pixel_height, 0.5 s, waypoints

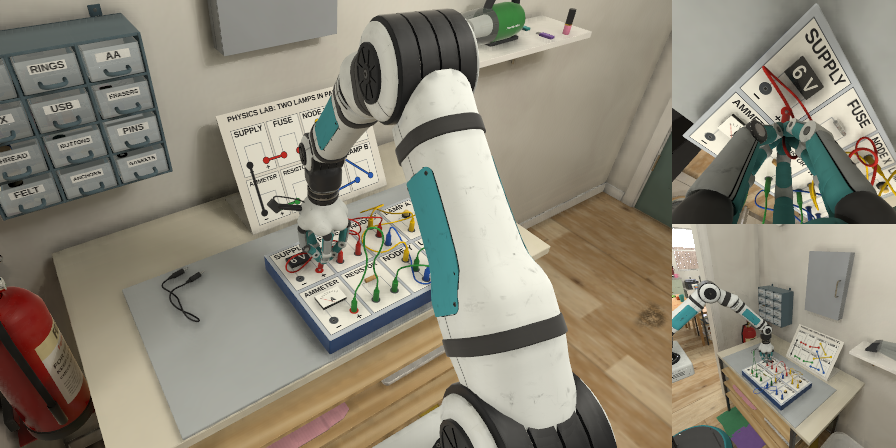R -19 705 762, 0 100 0, 87 0 49, 1, tips 0 -9 147, 8 -4 147, 5 6 147, -5 7 147, -8 -4 148. Base. Camera 811, 1 63 77, 100 -1 0

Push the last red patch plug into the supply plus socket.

R318253102500498499499t500511493i492507494m494496495r507493493l506505494 B500500500
